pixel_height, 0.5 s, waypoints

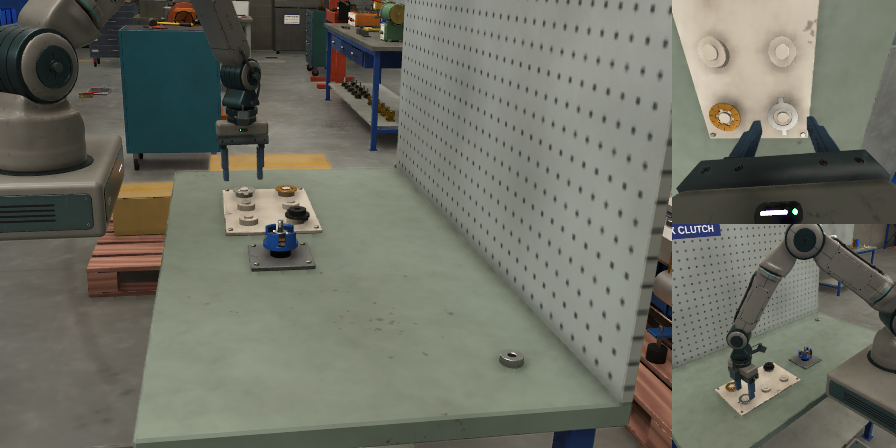R -199 439 1601, 0 100 0, -97 0 -24, 64. Base. Camera 498, 1 33 95, 100 -2 0

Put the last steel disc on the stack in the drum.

R243184033500499500500 B500500500
